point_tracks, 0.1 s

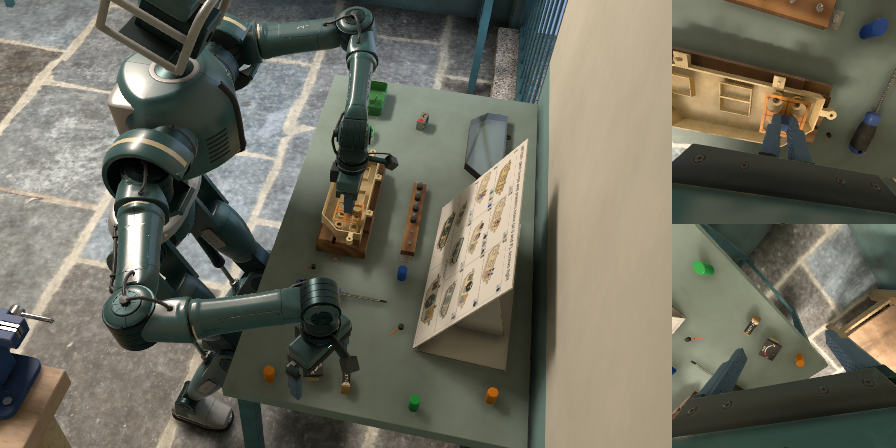R -30 261 1268, -3 67 74, -66 54 -52, 110. L 31 -43 1613, -3 68 73, -21 71 -67, 10. Base. Camera 1256, 3 -68 -74
0: (318.9, 331.5, 1.179)
1: (341.9, 345.7, 1.301)
2: (293.0, 392.9, 1.234)
10: (351.0, 165.4, 1.525)
11: (347.1, 208.9, 1.602)
12: (349.7, 199.6, 1.623)
base: (0.000, 0.000, 0.000)

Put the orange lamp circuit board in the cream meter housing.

0: (318.9, 331.5, 1.179)
1: (341.9, 345.7, 1.301)
2: (293.1, 392.9, 1.234)
10: (350.5, 166.3, 1.525)
11: (346.7, 209.4, 1.604)
12: (349.1, 200.9, 1.623)
